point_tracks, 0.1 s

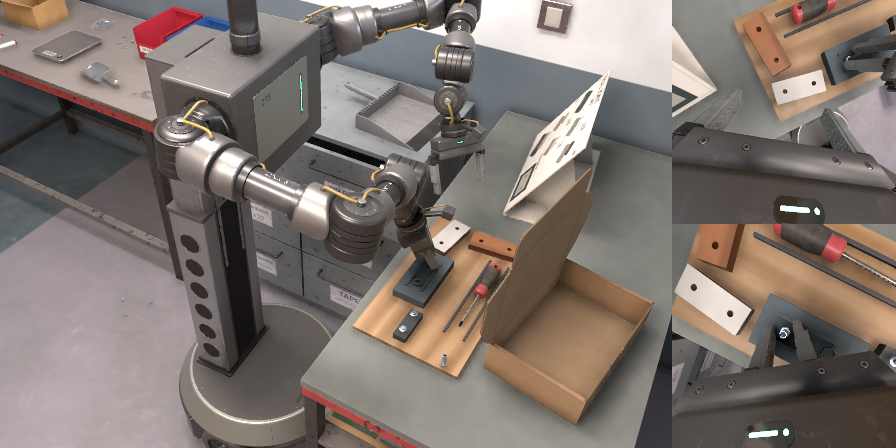R 223 80 1511, 42 65 63, 11 65 -75, 26. L 301 -98 1579, 16 94 30, -93 24 -27, 110. Base. Camera 1114, 0 -75 -66
0: (412.9, 224.1, 1.435)
1: (428.6, 250.7, 1.528)
2: (433.0, 264.4, 1.494)
10: (453.6, 134.3, 1.543)
11: (434.8, 188.8, 1.561)
12: (481.8, 176.8, 1.596)
base: (0.000, 0.000, 0.000)

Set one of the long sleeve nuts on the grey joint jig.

0: (412.8, 223.7, 1.435)
1: (428.6, 250.4, 1.528)
2: (432.9, 264.1, 1.493)
10: (453.5, 134.3, 1.543)
11: (434.8, 188.8, 1.561)
12: (481.8, 176.8, 1.596)
